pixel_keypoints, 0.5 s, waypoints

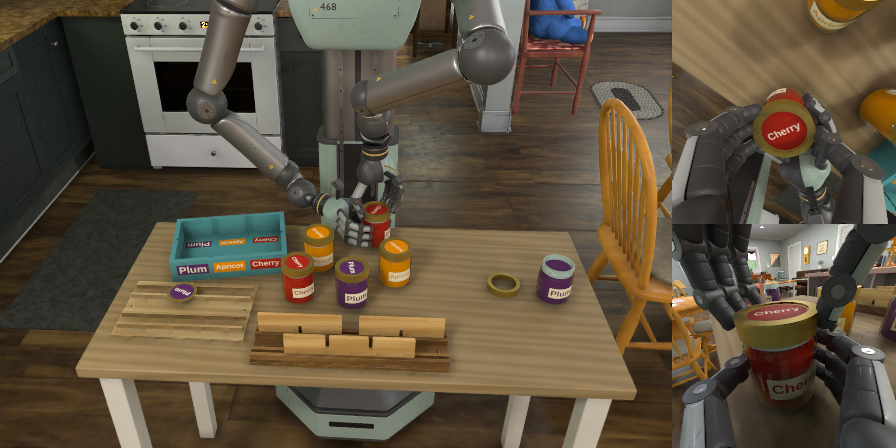R 97 10 1549, 80 39 -46, -60 45 -66, 63, tips 0 -43 145, 23 37 147, 0 38 147, -23 38 147. L 98 -39 1517, 5 82 57, -86 33 -39, 64, tips 0 41 144, 23 -33 146, 0 -41 146, -23 -35 146. Base. Camera 1703, -2 -84 -55

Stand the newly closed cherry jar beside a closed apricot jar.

R500478500545496497529514503t500537489i500479496m500478496r500477496 L538410503527472519553478482t500462488i500518496m500525496r500520496 B500500500
